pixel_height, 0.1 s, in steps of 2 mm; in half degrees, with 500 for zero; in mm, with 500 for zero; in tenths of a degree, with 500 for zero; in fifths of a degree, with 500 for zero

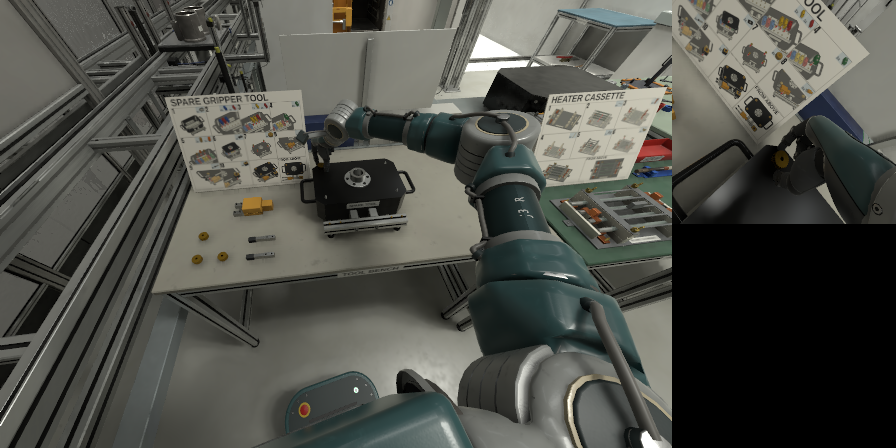R -48 467 609, -1 100 0, -47 -1 88, 17, tips 10 25 125, 20 68 126, 6 45 69, -10 41 62, -21 40 55. Base. Head -17 52. Camera 1422, 0 79 61, 100 0 0

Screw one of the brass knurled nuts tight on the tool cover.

R321164477500500500490t488508500i512493500m500500499r500500500l500500499 B500500500
